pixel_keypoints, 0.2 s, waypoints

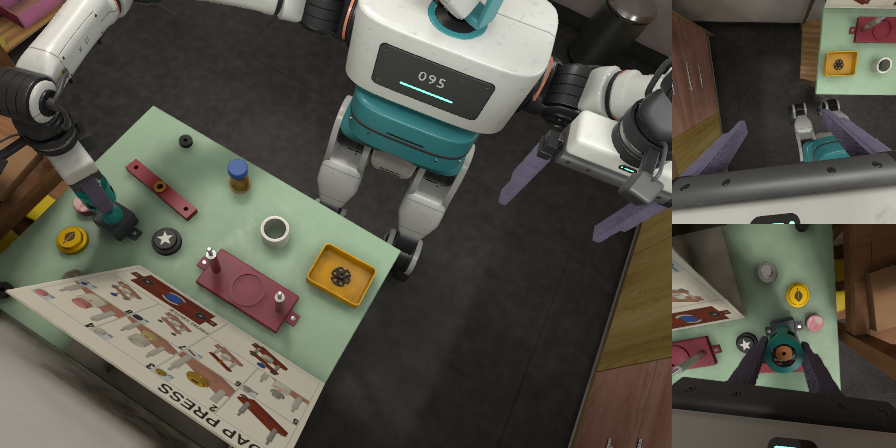R -429 -55 821, -12 42 90, -65 -72 24, 54. L 304 -16 643, -12 41 90, -92 -38 5, 128. Camera 1758, 12 -41 -90

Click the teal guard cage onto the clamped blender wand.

R234399505270471507253437503 L770416497664453498765512498
